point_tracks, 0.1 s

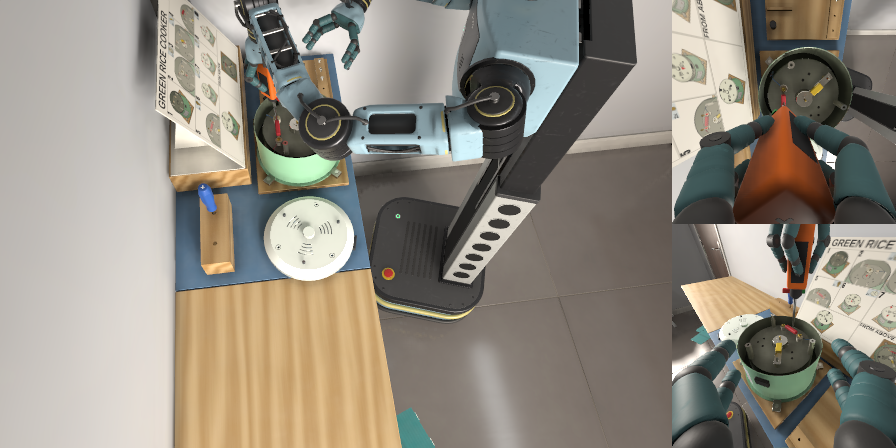R -21 -437 1249, -52 85 0, -83 -51 22, 100, tips 19 -58 131, 19 58 131, -19 58 131, -19 -58 131. L -151 -331 1134, -1 44 90, 99 -10 6, 18, tips 19 17 129, 19 -17 130, -19 -17 129, -19 17 129. Base. Camera 1971, 2 -43 -90
0: (351.2, 10.1, 1.249)
1: (346.4, 60.8, 1.236)
2: (307.2, 40.5, 1.262)
3: (0.019, -0.058, 0.131)
4: (0.019, 0.058, 0.131)
5: (-0.019, 0.058, 0.131)
6: (-0.019, -0.058, 0.131)
10: (262.8, 39.0, 1.027)
11: (277.6, 78.6, 1.136)
12: (261.2, 80.0, 1.133)
13: (0.019, 0.017, 0.129)
14: (0.019, -0.017, 0.130)
15: (-0.019, -0.017, 0.129)
16: (-0.019, 0.017, 0.129)
base: (0.000, 0.000, 0.000)

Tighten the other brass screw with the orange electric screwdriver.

0: (350.9, 10.0, 1.251)
1: (346.1, 60.6, 1.237)
2: (307.0, 40.4, 1.264)
3: (0.019, -0.057, 0.131)
4: (0.019, 0.057, 0.131)
6: (-0.019, -0.057, 0.131)
10: (262.7, 30.1, 1.039)
11: (273.7, 70.3, 1.148)
12: (263.8, 71.1, 1.146)
13: (0.018, -0.017, 0.106)
14: (0.019, 0.031, 0.086)
15: (-0.017, 0.031, 0.085)
16: (-0.019, -0.031, 0.086)
